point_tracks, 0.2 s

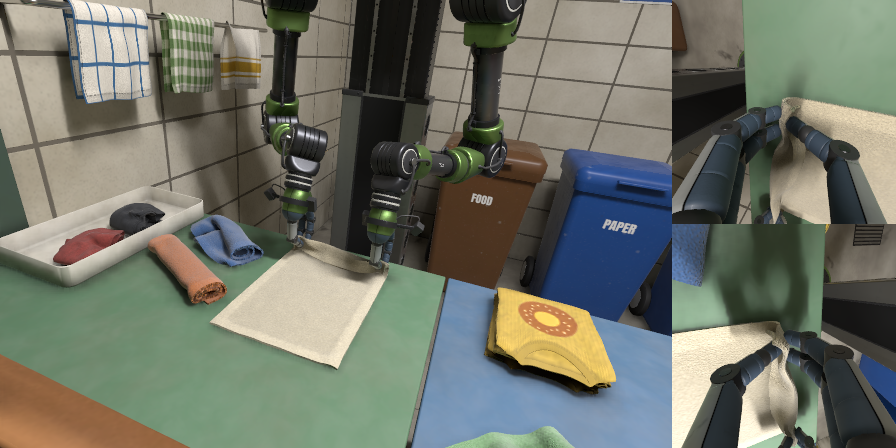R -84 37 920, 3 75 66, 38 -61 69, 0, tips 0 -10 146, 12 8 147, -12 7 147. L 99 83 863, 3 75 66, -37 62 -70, 3, tips 0 11 145, 12 -10 147, -12 -9 148. Base. Camera 1273, 8 -90 -43
0: (295.8, 198.9, 0.842)
1: (298.6, 240.9, 0.913)
2: (302.3, 235.6, 0.927)
3: (0.000, -0.010, 0.146)
4: (0.012, 0.008, 0.147)
5: (-0.012, 0.007, 0.147)
10: (381.3, 219.6, 0.785)
11: (377.0, 263.0, 0.855)
12: (379.9, 256.1, 0.871)
13: (0.000, 0.011, 0.145)
14: (0.012, -0.010, 0.147)
15: (-0.012, -0.009, 0.148)
base: (0.000, 0.000, 0.000)

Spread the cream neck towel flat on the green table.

0: (289.4, 208.1, 0.821)
1: (297.6, 243.1, 0.910)
2: (300.9, 236.6, 0.921)
3: (0.000, 0.003, 0.141)
4: (0.012, -0.003, 0.143)
5: (-0.012, -0.003, 0.143)
10: (377.4, 229.7, 0.765)
11: (376.6, 264.9, 0.854)
12: (379.2, 257.8, 0.865)
13: (0.000, -0.002, 0.140)
14: (0.012, 0.001, 0.142)
15: (-0.012, 0.002, 0.143)
